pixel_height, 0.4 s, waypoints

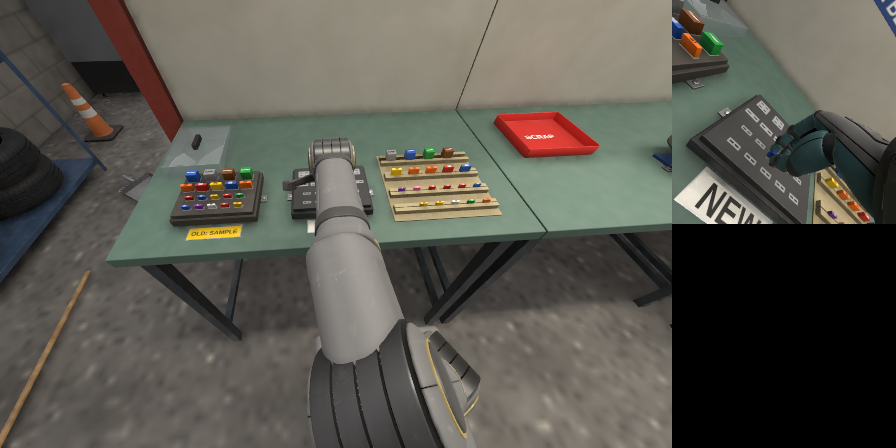R -27 420 445, 0 99 10, -8 -10 99, 1, tips 13 33 104, 20 46 105, 5 46 105. Base. Camera 505, 0 78 62, 100 0 0

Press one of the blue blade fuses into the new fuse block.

R305193065499500501499t502513495i498493497m500496498 B500499501
